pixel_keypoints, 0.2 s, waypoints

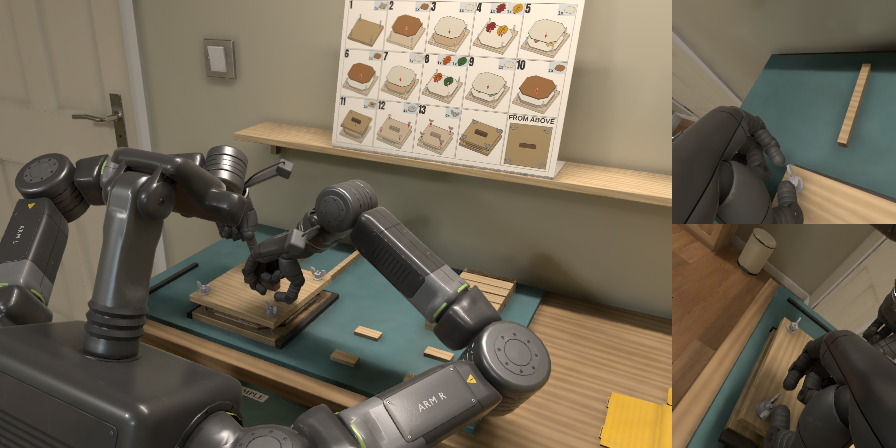R -106 121 982, -12 90 43, -86 -31 40, 7, tips 18 31 106, 18 63 108, 6 43 74, -10 40 66, -21 39 60. L -158 49 1161, 19 89 42, 26 36 -89, 6, tips 17 -32 106, 18 -62 107, 6 -43 74, -10 -40 66, -22 -39 60. Base. Camera 578, -1 -92 -39

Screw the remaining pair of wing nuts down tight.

R439532508440628515427626503t500500500i500500501m500500500r500500500l500500500 L402469505422554510415550502t500501501i500500500m500500499r499500500l500500500 B500500500
